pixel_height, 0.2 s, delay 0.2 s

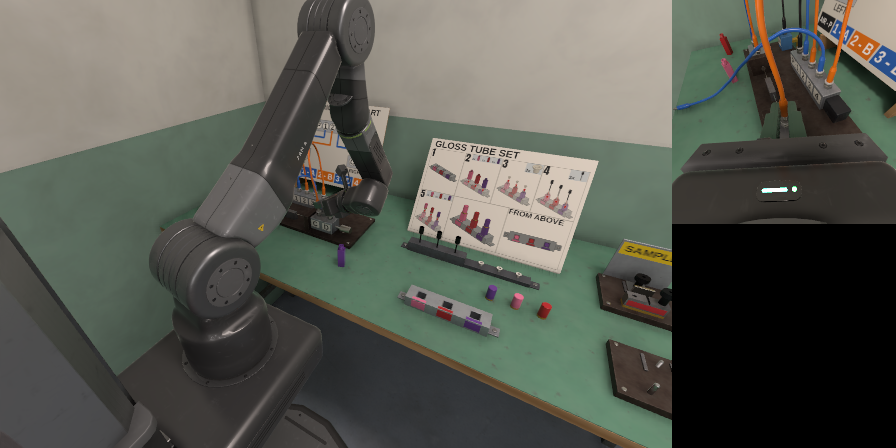R -61 461 830, -61 42 67, 74 0 68, 10. Base. Camera 562, -1 54 84, 100 2 0

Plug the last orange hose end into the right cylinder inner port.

R319204098499501500490 B500500500
